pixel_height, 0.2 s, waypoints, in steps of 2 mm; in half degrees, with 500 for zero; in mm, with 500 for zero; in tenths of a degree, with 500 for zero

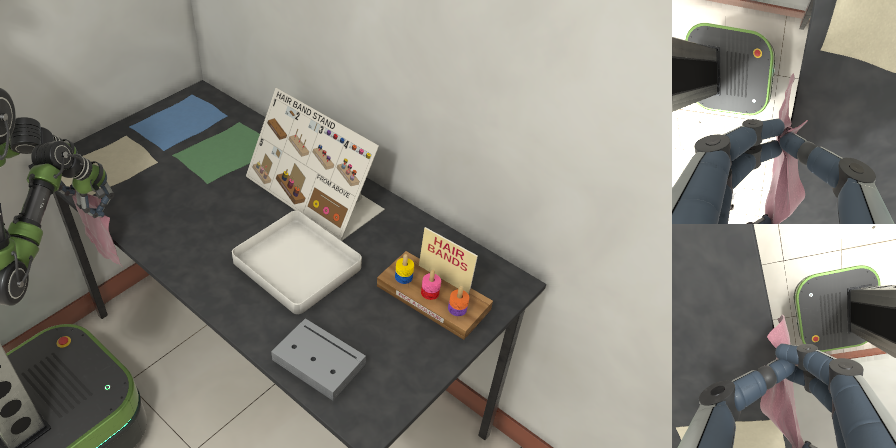R -653 1295 1423, 0 100 0, -74 0 -67, 0, tips 0 1 138, 12 1 143, -12 6 145. L -754 1293 1518, 0 100 0, 64 0 76, 0, tips 0 5 140, 12 -8 144, -12 -8 144. Base. Camera 2214, 0 69 73, 100 0 0

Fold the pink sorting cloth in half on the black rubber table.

R099210459500500500500t500521485i500481489m500475486 L070187460500500500500t500477485i500520489m500522488 B500501500
